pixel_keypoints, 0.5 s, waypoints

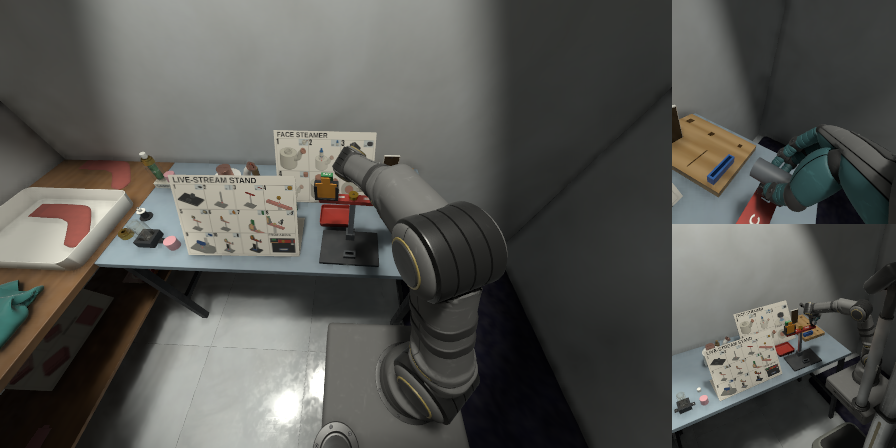R 142 -103 676, 2 18 98, 100 6 -3, 17, tips 13 23 104, 20 53 105, 5 52 106. Base. Head 2 52. Camera 1543, 0 -62 -78

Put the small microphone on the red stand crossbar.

R553427510542450508549450508t501514496i499495498m500493497 B500500500 E499499
